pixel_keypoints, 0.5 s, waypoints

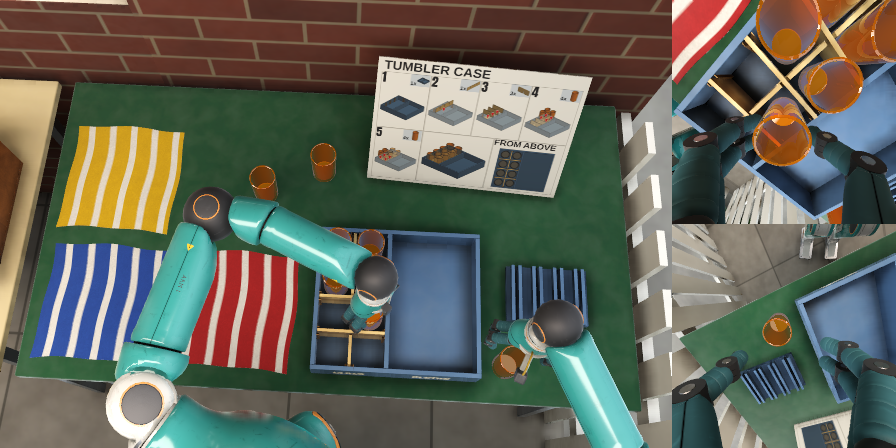R 334 228 1265, 1 34 94, -91 -39 15, 79, tips 0 -49 145, 12 47 147, -12 47 147. L 68 167 1370, 1 34 94, 75 -63 22, 46, tips 0 31 145, 12 -31 146, -12 -32 146. Base. Camera 1461, -1 -34 -94

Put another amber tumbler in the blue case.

R699667500709703500655667500t500500500i500500500m500500500 L536605509543615507524640510t500484496i500512498m500514497 B500500500
